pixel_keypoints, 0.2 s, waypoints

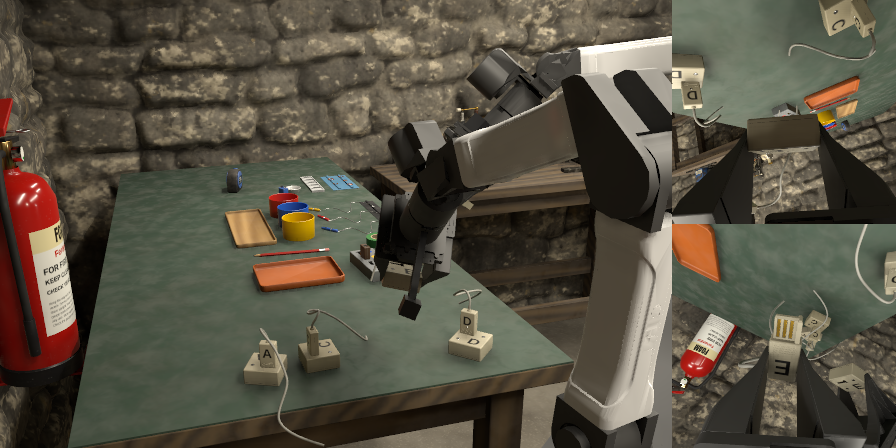R 210 -51 1134, -67 72 17, 41 55 -72, 25. L 95 78 960, -13 41 90, -98 -19 -5, 54. Camera 1357, -3 -95 -31

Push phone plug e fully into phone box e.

R690376487624430470638450474 L579506489542543496587568486
